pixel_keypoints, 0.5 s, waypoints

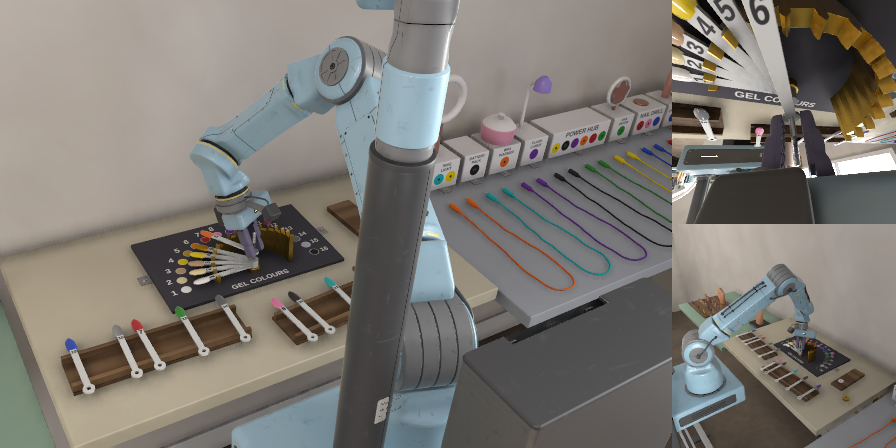R -158 47 1372, 26 88 39, 45 -47 76, 17. Base. Camera 1679, 8 -83 -56

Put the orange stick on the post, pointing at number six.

R395461506412549511418542502 B500500500
